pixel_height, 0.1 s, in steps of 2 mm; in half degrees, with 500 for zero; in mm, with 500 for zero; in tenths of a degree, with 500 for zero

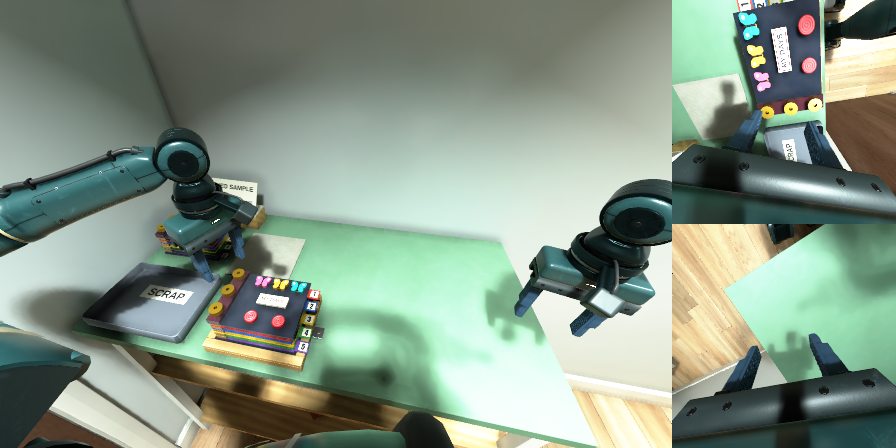R 345 370 233, 0 100 1, -90 0 44, 68. L -208 345 330, 0 100 -1, -55 -1 -83, 60. Base. Camera 1308, 0 61 79, 100 0 0

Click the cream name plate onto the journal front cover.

L206252489500517500500 B500500500
